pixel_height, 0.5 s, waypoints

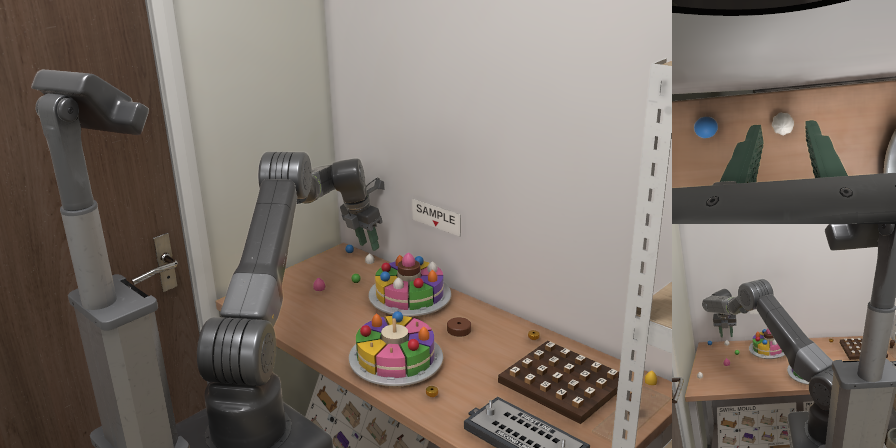R 29 939 1927, 19 97 15, 66 -1 -75, 39. Base. Camera 999, -3 41 91, 100 7 0

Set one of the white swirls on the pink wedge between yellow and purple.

R368256017501500501500 B500500500
